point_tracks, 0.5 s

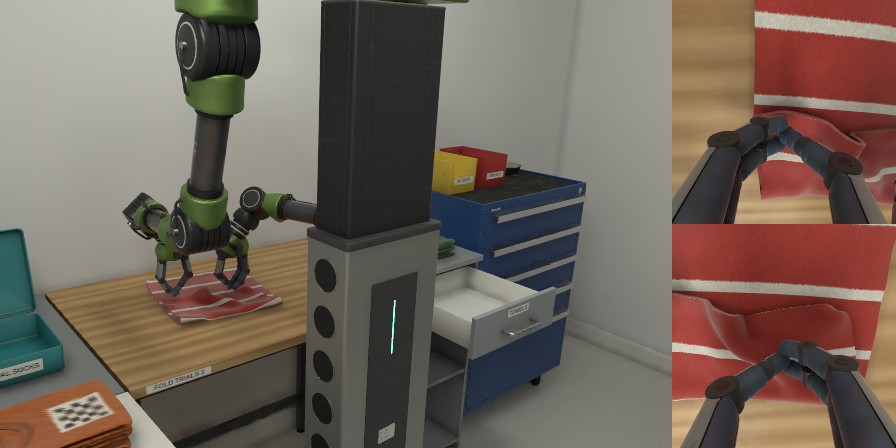R -285 163 1674, -9 92 38, 79 -16 59, 0, tips 0 -3 143, 12 4 146, -12 6 146. L -431 175 1648, -3 96 28, 87 -12 49, 0, tips 0 4 144, 12 -5 146, -12 -5 146. Base. Camera 1497, 3 -96 -28
0: (231.3, 242.8, 1.628)
1: (226.7, 283.6, 1.669)
2: (233.3, 282.0, 1.680)
3: (0.000, -0.003, 0.143)
4: (0.012, 0.004, 0.146)
5: (-0.012, 0.006, 0.146)
10: (171.7, 245.7, 1.614)
11: (177.6, 287.6, 1.652)
12: (170.2, 288.9, 1.643)
13: (0.000, 0.004, 0.144)
14: (0.012, -0.005, 0.146)
15: (-0.012, -0.005, 0.146)
base: (0.000, 0.000, 0.000)

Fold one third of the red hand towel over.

0: (229.5, 247.0, 1.681)
1: (226.7, 288.6, 1.709)
2: (233.5, 287.4, 1.719)
3: (0.000, -0.004, 0.143)
5: (-0.012, 0.007, 0.146)
10: (173.6, 253.0, 1.614)
11: (179.5, 294.7, 1.653)
12: (172.1, 296.0, 1.643)
14: (0.012, -0.004, 0.146)
15: (-0.012, -0.004, 0.146)
